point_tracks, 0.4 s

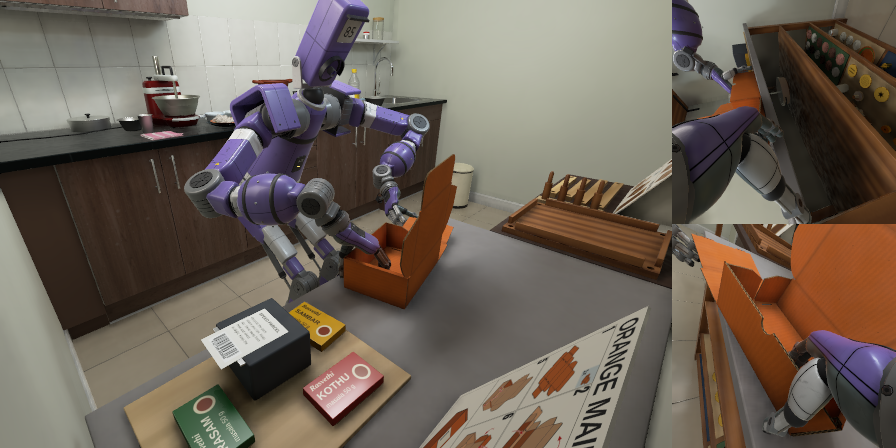R 61 118 828, -1 91 41, 100 2 -3, 73, tips 15 3 125, 21 91 125, 4 91 125, -12 91 122. L 250 0 1134, 74 63 -23, 54 -36 76, 96, tips 15 12 123, 21 -106 124, 4 -106 125, -11 -107 121. Base. Camera 1238, 0 -90 -43
0: (362.3, 226.9, 0.778)
1: (341.0, 271.7, 0.829)
2: (379.7, 272.6, 0.826)
3: (0.015, 0.003, 0.125)
4: (0.021, 0.091, 0.125)
5: (0.004, 0.091, 0.125)
6: (-0.012, 0.091, 0.122)
10: (382.6, 200.7, 1.162)
11: (417.1, 217.0, 1.178)
12: (404.0, 229.6, 1.090)
13: (0.015, 0.012, 0.123)
14: (0.021, -0.106, 0.124)
15: (0.004, -0.106, 0.125)
16: (-0.011, -0.107, 0.121)
base: (0.000, 0.000, 0.000)

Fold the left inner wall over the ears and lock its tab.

0: (363.1, 234.9, 0.784)
1: (338.5, 277.3, 0.836)
2: (377.6, 280.3, 0.835)
5: (0.001, 0.096, 0.128)
10: (384.3, 177.1, 1.095)
11: (418.5, 198.4, 1.116)
12: (403.7, 209.4, 1.029)
13: (0.015, 0.011, 0.123)
16: (-0.013, -0.107, 0.122)
